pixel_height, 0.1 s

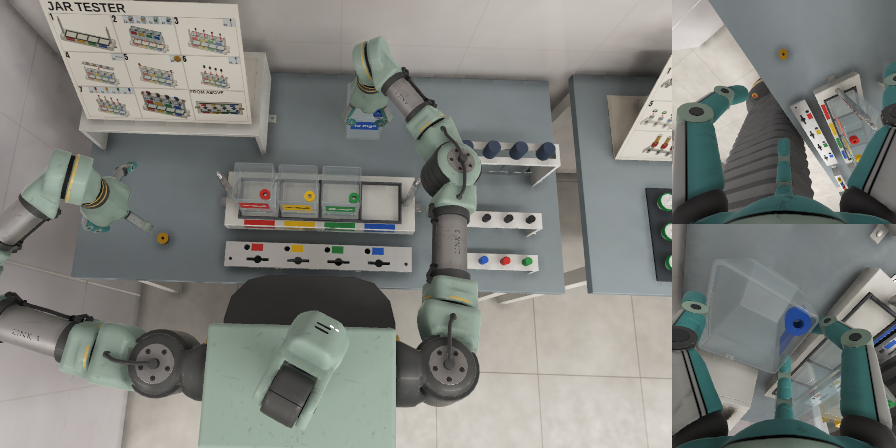R 80 1115 557, 0 100 -1, -3 -1 -100, 93, tips 0 -91 141, 31 19 148, -31 19 148. L -427 982 261, 0 100 0, 3 0 100, 124, tips 0 106 132, 45 -26 147, -45 -26 147. Base. Camera 1283, 0 97 24, 100 0 0

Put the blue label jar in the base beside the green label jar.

R366107206500500500485t500518507i489485495m511485495 L127214300500500500501t500500500i500500500m500500500 B500500500
